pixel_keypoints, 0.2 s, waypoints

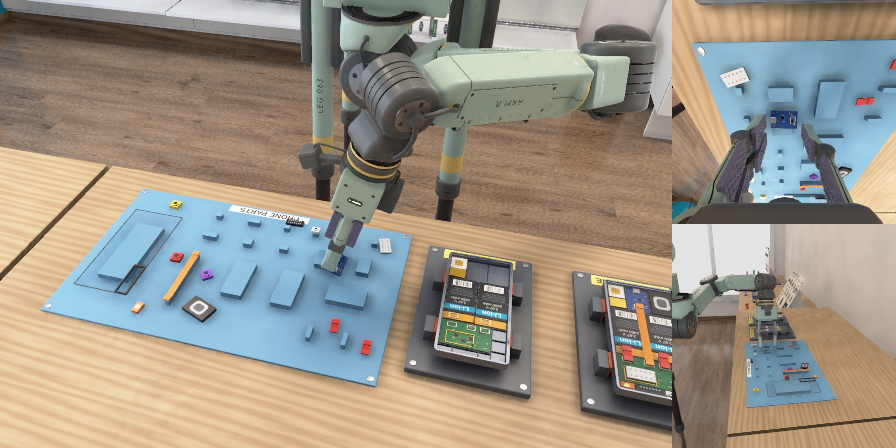R 2 29 771, -26 67 69, -28 63 -72, 45. Camera 1433, 0 -75 -66

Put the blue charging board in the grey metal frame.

R526438503507509503494556503
